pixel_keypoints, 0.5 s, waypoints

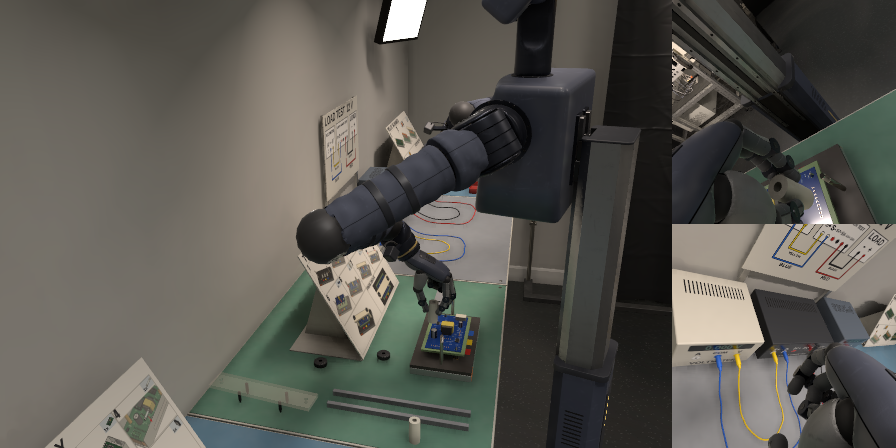R 292 -148 1757, 4 93 36, -49 -30 82, 24, tips 16 20 106, 16 74 107, 6 43 74, -10 40 66, -21 39 59. L 219 189 1315, 4 93 37, -98 -2 18, 13, tips 15 -33 124, 24 -60 126, 6 -62 125, -10 -42 56, -22 -42 51. Base. Camera 822, -5 -93 -36

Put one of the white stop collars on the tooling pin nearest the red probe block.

R596367500601428498589422502t500500500i500500500m500500499r500500500l500500500 L606566487601638487609639487t502491498i498506498m500504498r500499499l501501500 B500500500
